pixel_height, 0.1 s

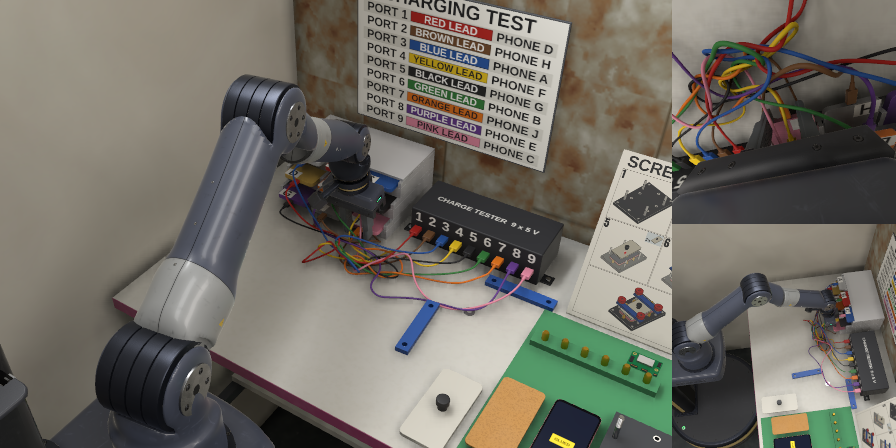R 27 946 1177, 9 99 13, -84 1 54, 34. Base. Camera 980, -1 62 78, 100 2 0

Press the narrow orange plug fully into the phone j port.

R357225042500500500501 B500500500
